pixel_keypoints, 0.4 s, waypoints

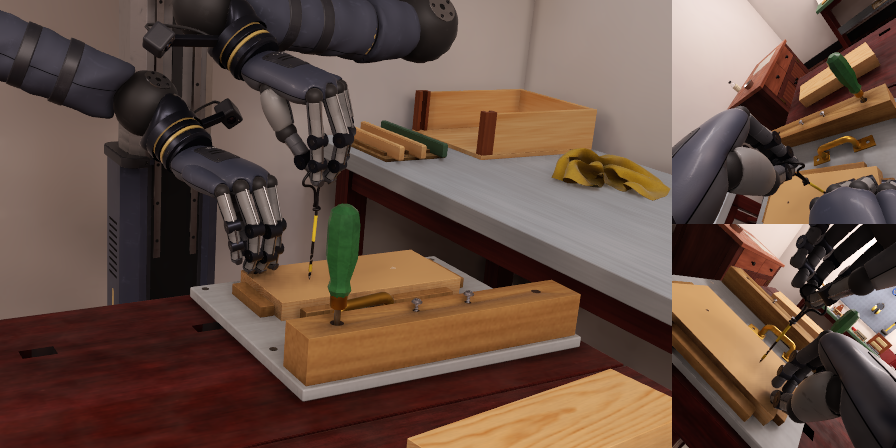R -79 37 1062, 23 97 4, 73 -15 -67, 1, tips 15 39 124, 21 55 125, 4 55 125, -12 56 122, -27 58 110. L -19 -53 1029, 25 96 15, -78 10 62, 0, tips 14 -44 123, 22 -50 125, 4 -52 126, -13 -47 122, -28 -49 109. Base. Camera 391, 7 -95 -29

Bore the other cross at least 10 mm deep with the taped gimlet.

R396397502410563509434558498t499481503 L451260501473432501488428501t503489496i498508497m500503499
